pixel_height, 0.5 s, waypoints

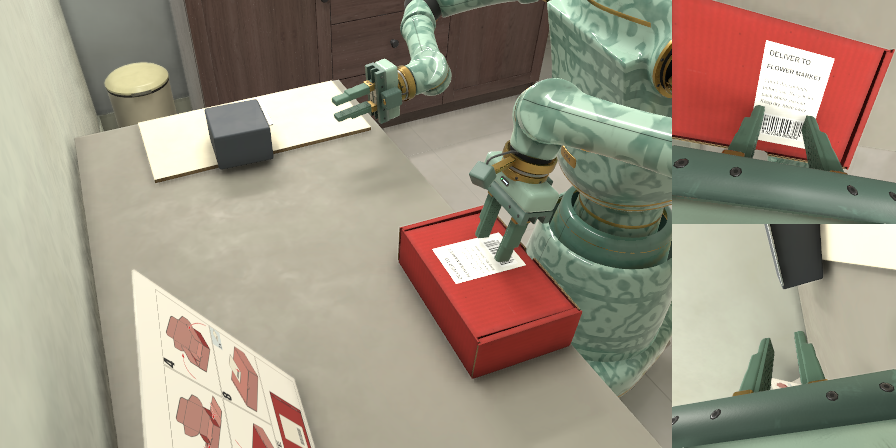R -10 599 1032, -88 9 -47, 9 100 2, 25. L 211 603 648, -20 98 -7, -34 0 94, 44. Base. Camera 703, -2 66 76, 100 3 0

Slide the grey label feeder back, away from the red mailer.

R305098097500519504504 L502241094500500500500 B500500500
